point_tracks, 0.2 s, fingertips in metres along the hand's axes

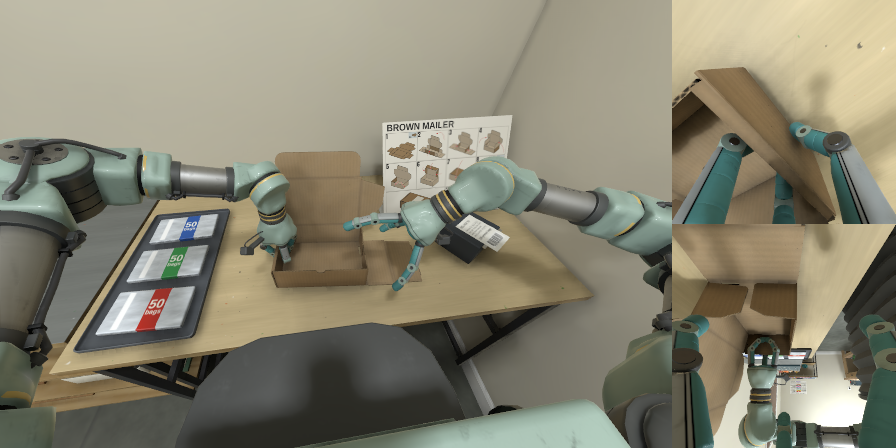R 89 50 498, -70 50 50, -33 40 -86, 142, tips 0 -92 140, 80 47 140, -81 47 140. L -145 87 619, -2 70 72, -100 -6 3, 4, tips 0 16 149, 5 -5 141, -7 -4 140. Base. Camera 531, 0 -70 -72
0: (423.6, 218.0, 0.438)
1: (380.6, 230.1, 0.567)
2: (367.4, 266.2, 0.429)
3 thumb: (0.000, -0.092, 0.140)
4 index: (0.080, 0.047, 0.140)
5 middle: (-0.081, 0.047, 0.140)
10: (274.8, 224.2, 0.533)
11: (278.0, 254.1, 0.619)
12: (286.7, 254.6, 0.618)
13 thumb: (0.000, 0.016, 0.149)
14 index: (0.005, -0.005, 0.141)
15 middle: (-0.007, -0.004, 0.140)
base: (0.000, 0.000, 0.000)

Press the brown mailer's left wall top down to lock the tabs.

0: (414.1, 214.3, 0.408)
1: (375.2, 226.6, 0.542)
2: (359.8, 272.0, 0.412)
3 thumb: (0.000, -0.083, 0.146)
4 index: (0.070, 0.040, 0.147)
5 middle: (-0.070, 0.041, 0.146)
10: (274.4, 224.1, 0.533)
11: (278.6, 254.1, 0.619)
12: (285.8, 254.5, 0.618)
13 thumb: (0.000, -0.002, 0.140)
14 index: (-0.005, 0.003, 0.132)
15 middle: (0.001, 0.005, 0.133)
